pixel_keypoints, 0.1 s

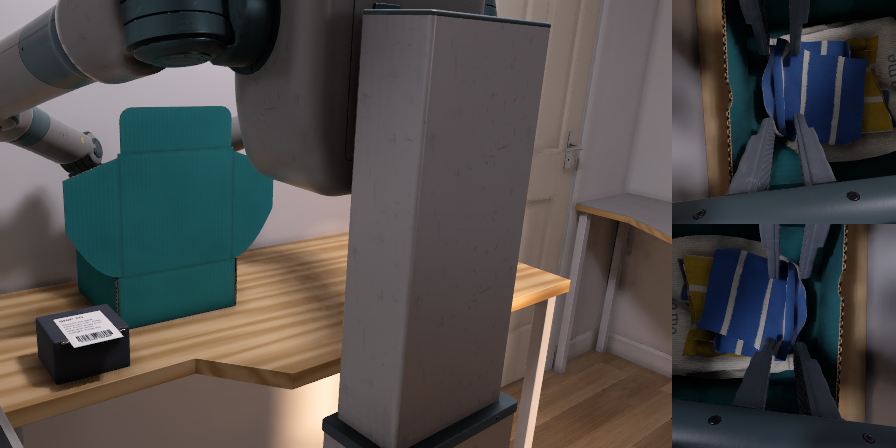R -365 73 1440, -30 95 4, -55 -20 81, 24. L -445 84 1381, 23 87 43, 67 18 -72, 24. Base. Camera 547, 6 -96 -27

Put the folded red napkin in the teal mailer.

R352450493339531495333524494 L270462491296540493287533494 B500500500
